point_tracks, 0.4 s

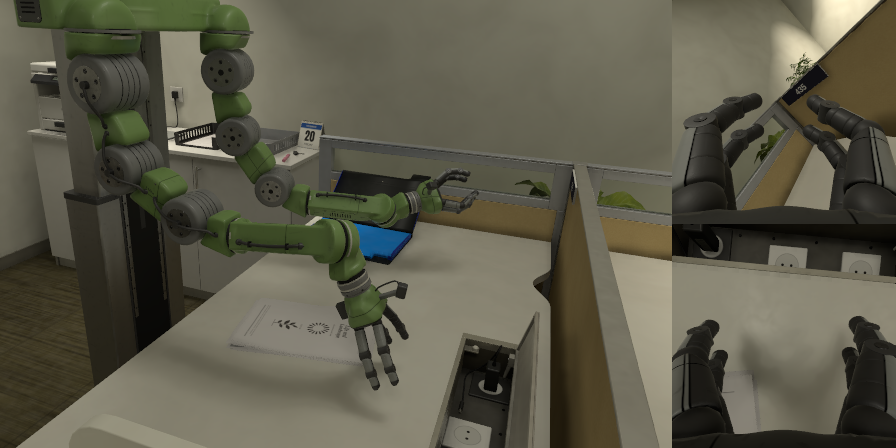R 103 253 996, 42 88 21, -24 33 -91, 126, tips 18 -74 147, 18 74 147, -18 74 147, -18 -74 147. L 370 -104 1461, 96 -27 10, 29 90 -34, 44, tips 18 30 147, 18 -30 147, -18 -30 146, -18 30 147. Base. Camera 653, 3 -94 -35
0: (363.0, 302.1, 0.971)
1: (394.4, 335.3, 1.062)
2: (382.9, 378.7, 0.929)
3: (0.018, -0.074, 0.147)
4: (0.018, 0.074, 0.147)
5: (-0.018, 0.074, 0.147)
6: (-0.018, -0.074, 0.147)
10: (426.8, 197.2, 1.448)
11: (471.4, 196.0, 1.450)
12: (462.8, 175.9, 1.472)
13: (0.018, 0.030, 0.147)
14: (0.018, -0.030, 0.147)
15: (-0.018, -0.030, 0.146)
16: (-0.018, 0.030, 0.147)
base: (0.000, 0.000, 0.000)

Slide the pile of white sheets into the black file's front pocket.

0: (360.4, 298.8, 0.973)
1: (392.2, 332.3, 1.064)
2: (380.3, 375.0, 0.931)
10: (424.8, 195.5, 1.451)
11: (469.4, 194.2, 1.452)
12: (460.8, 174.1, 1.475)
15: (-0.018, -0.030, 0.147)
base: (-0.092, 0.019, 0.024)
